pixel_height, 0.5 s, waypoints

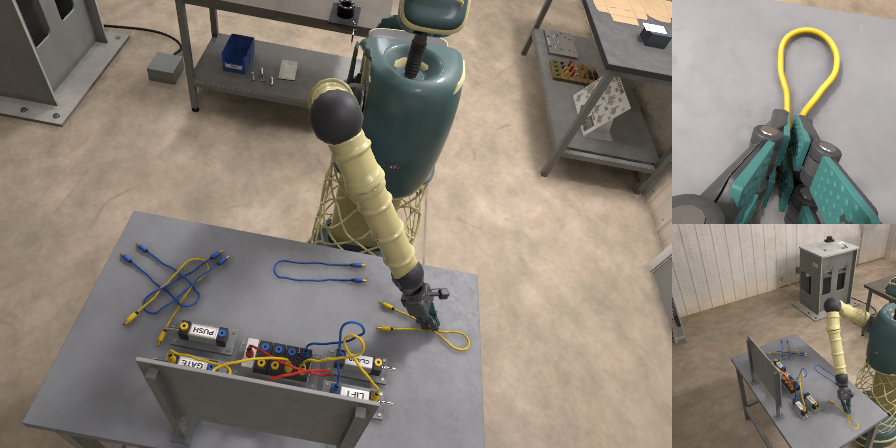R 424 1269 632, 48 86 -18, -35 0 -94, 4. Base. Camera 1299, 9 79 61, 99 -11 0

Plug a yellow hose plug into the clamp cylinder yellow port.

R429323027500500500522 B500500500
